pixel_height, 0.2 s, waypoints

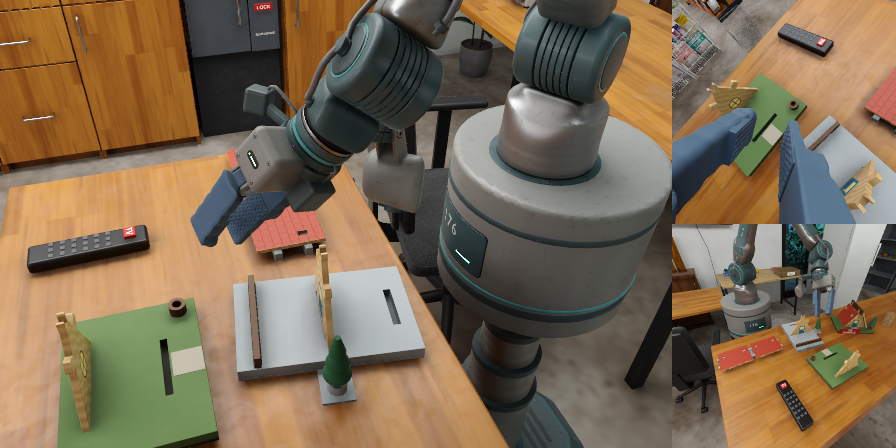R -109 419 513, -61 78 13, 66 40 63, 30. Base. Camera 608, 0 63 78, 100 0 0

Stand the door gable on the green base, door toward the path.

R272219187500524482500
